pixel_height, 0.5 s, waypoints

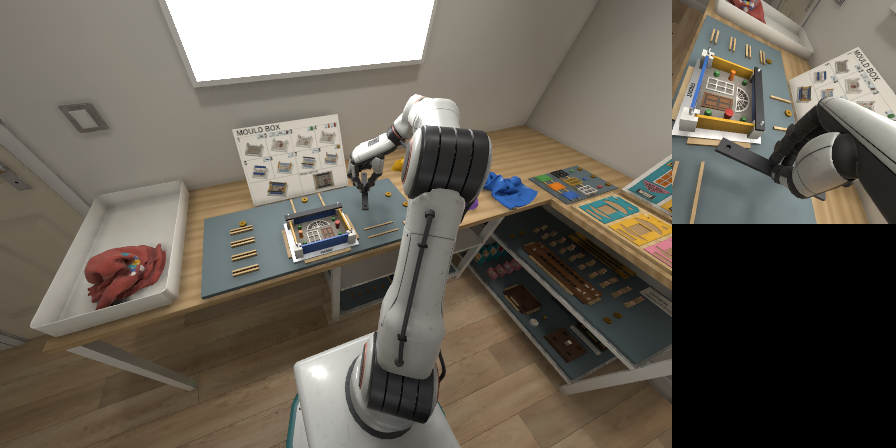R 103 533 678, 1 100 0, -99 1 17, 0, tips 21 56 176, 34 73 177, 9 80 178, -14 60 79, -31 59 72. Base. Camera 669, 0 74 68, 100 0 0

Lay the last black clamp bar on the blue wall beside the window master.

R343202146501567502500t502512496i499497499m499493496r500500500l501500500 B500500500
